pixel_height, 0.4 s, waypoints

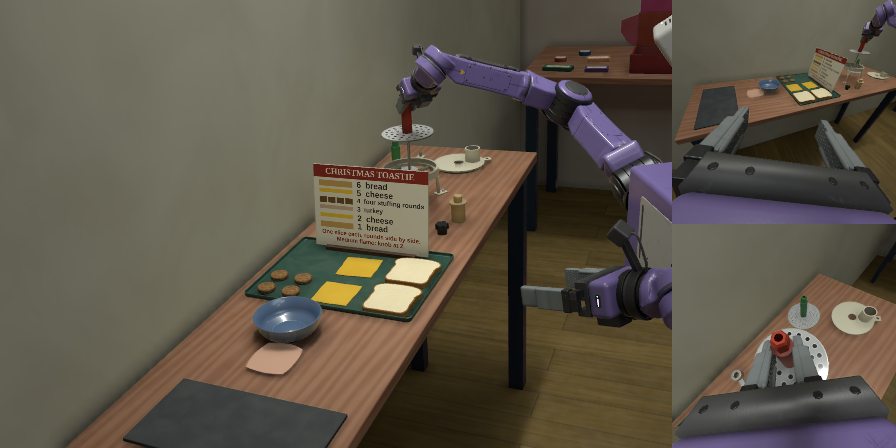R 130 566 1973, -30 64 71, 92 0 39, 26. L 263 579 1005, -64 27 72, 77 13 63, 94. Base. Camera 844, -4 41 91, 100 9 0

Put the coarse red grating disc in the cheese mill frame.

R407124228500500500490 L552286265 B500500500
